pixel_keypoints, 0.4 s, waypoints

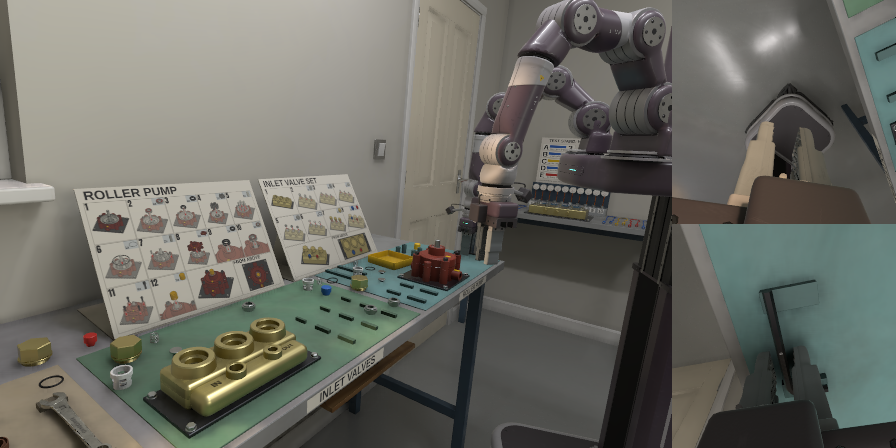R 463 96 1439, -8 97 22, -62 12 -78, 18. L 323 70 864, -5 98 21, -26 -22 94, 19. Base. Camera 378, 5 -98 -20

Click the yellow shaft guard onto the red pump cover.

R634476496632524495626526497 L656465500 B500500500
